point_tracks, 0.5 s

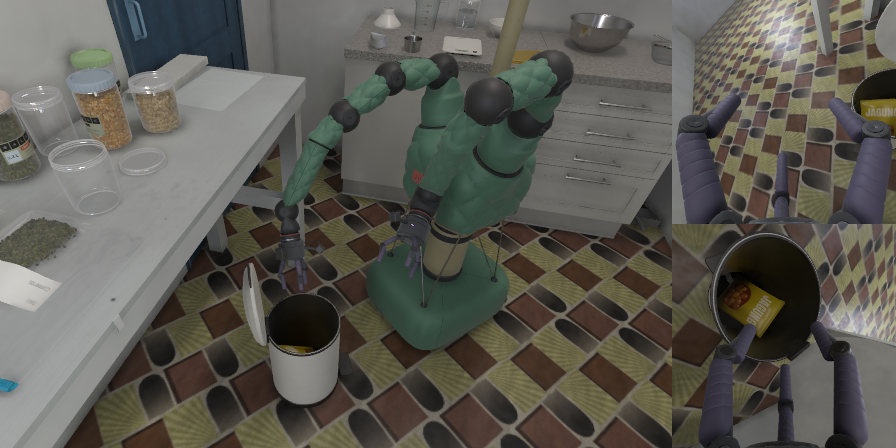R -127 199 1356, 12 99 10, 40 4 -92, 71. L 167 122 1126, -41 86 -30, -88 -29 38, 102. Camera 1485, 2 -76 -65
0: (290.9, 247.9, 1.344)
1: (291.6, 281.8, 1.398)
2: (300.4, 286.7, 1.314)
10: (412.7, 229.7, 1.161)
11: (376.2, 261.0, 1.149)
12: (418.5, 275.9, 1.103)

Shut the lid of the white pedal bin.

0: (284.9, 233.2, 1.390)
1: (288.2, 271.4, 1.404)
2: (289.7, 265.3, 1.309)
10: (412.6, 229.7, 1.161)
11: (376.1, 261.0, 1.149)
12: (418.4, 275.9, 1.102)
